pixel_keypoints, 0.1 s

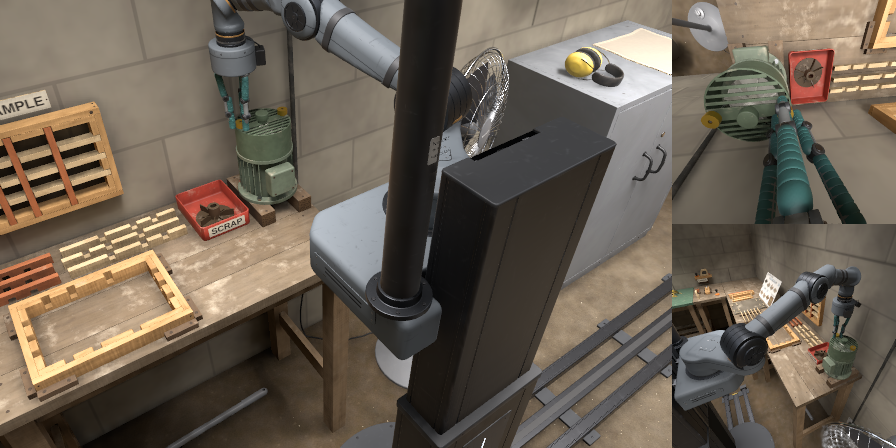R -230 -246 1333, -1 77 64, -28 61 -74, 24. Base. Camera 915, 1 -77 -64

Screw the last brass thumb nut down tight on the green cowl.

R399278500409342497400352503 B500500500
